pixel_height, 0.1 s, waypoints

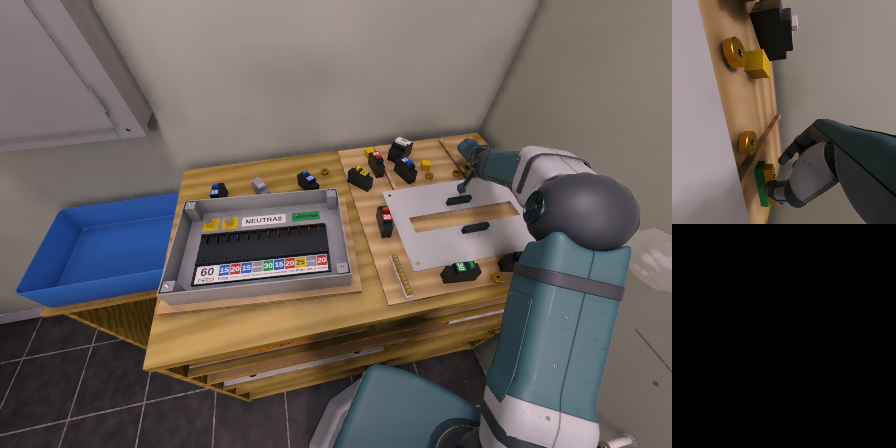R 435 554 680, 58 72 39, -36 -21 91, 16, tips 15 25 124, 16 68 125, 7 44 74. Base. Head 29 53. Camera 597, 0 79 61, 100 0 0

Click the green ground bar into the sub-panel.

R478156053488505509501t500499500i499501500m500499501 B500500500 E499499
